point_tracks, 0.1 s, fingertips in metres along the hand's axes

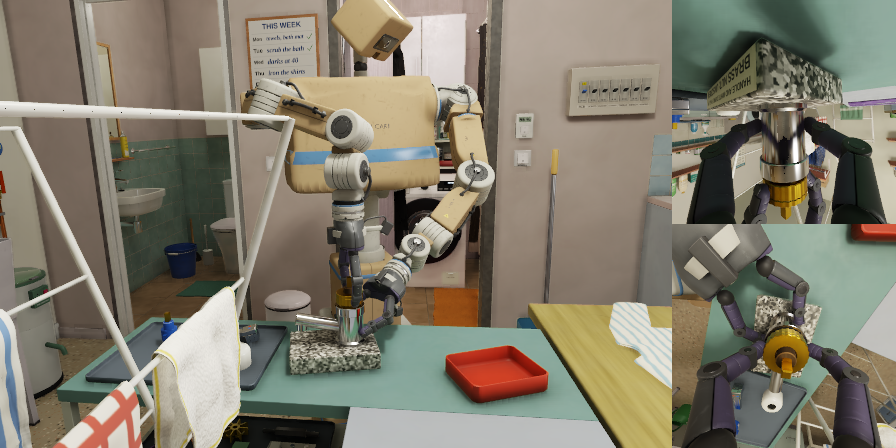R 28 134 894, 4 98 21, 22 20 -96, 43, tips 0 -28 146, 0 32 146. L 35 201 911, -59 58 -57, 75 12 -65, 44, tips 0 29 146, 0 -31 146. Base. Camera 448, -3 -98 -21
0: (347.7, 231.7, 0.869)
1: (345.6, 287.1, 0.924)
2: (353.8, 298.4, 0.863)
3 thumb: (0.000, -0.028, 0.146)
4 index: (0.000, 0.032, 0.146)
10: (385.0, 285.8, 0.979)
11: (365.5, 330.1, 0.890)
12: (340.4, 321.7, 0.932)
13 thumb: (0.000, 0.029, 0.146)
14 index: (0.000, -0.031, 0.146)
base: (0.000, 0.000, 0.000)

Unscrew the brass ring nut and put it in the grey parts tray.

0: (346.3, 231.4, 0.869)
1: (339.9, 289.1, 0.912)
2: (356.8, 295.4, 0.876)
3 thumb: (0.000, 0.005, 0.132)
4 index: (0.000, -0.013, 0.125)
10: (385.1, 287.1, 0.981)
11: (362.8, 330.7, 0.897)
12: (343.4, 324.1, 0.929)
13 thumb: (0.000, -0.003, 0.132)
14 index: (0.000, 0.016, 0.123)
